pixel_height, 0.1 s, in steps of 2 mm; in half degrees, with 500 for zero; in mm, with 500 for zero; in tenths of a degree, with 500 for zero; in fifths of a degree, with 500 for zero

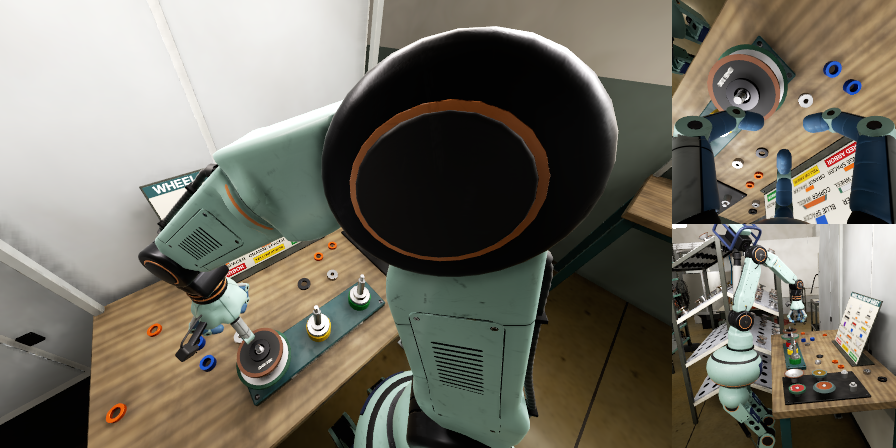R -220 503 202, 0 100 -1, -78 0 63, 47, tips 0 -32 134, 27 16 132, -27 16 132. Base. Head -36 44. Camera 1536, 0 69 72, 100 0 0

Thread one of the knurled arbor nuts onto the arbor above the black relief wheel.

R230320510501517500501t500501499i501500500m499500501
